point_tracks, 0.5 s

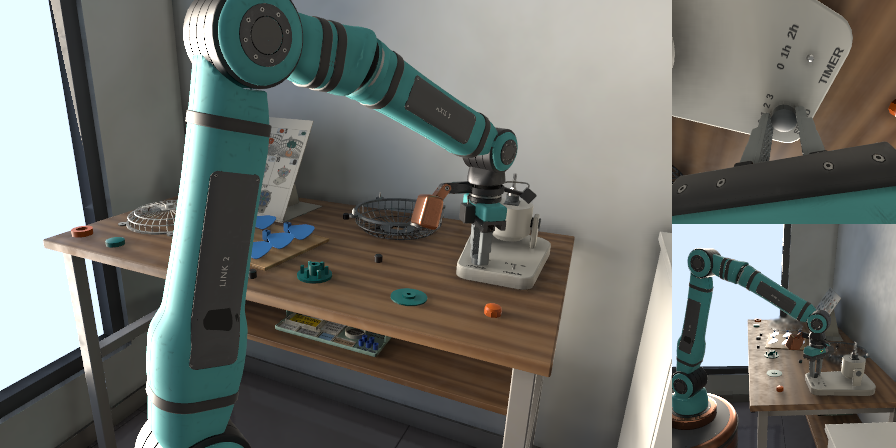R 298 66 1047, 0 95 32, 13 32 -94, 29. Base. Camera 441, 0 -95 -32
0: (483.7, 199.2, 1.009)
1: (473.9, 250.4, 1.070)
2: (483.3, 259.3, 1.024)
base: (0.000, 0.000, 0.000)

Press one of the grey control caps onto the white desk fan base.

0: (483.9, 199.2, 1.010)
1: (476.6, 253.0, 1.057)
2: (480.4, 256.6, 1.039)
